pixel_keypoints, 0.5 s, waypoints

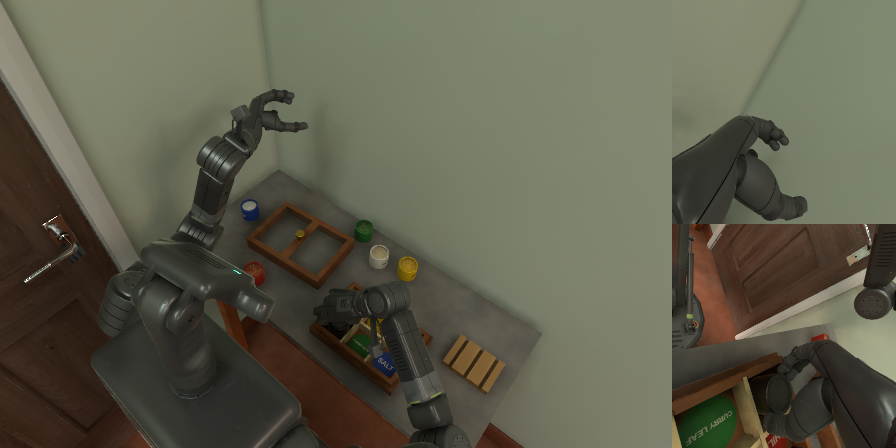R 7 234 1127, 2 39 92, -99 -8 6, 51, tips 15 13 124, 24 79 125, 6 79 126, -10 42 56, -22 42 51. L -91 -247 1015, 85 -16 50, 41 81 -43, 70, tips 15 -4 124, 24 -88 126, 6 -90 125, -10 -40 66, -21 -39 60. Camera 1072, 1 -64 -76

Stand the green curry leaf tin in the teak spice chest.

R510622440527642446492637447t500495500i500506500m500506500r500498508l500498505 L424345540473381551470338533t500487500i500507500m500509500r500500500l500500499
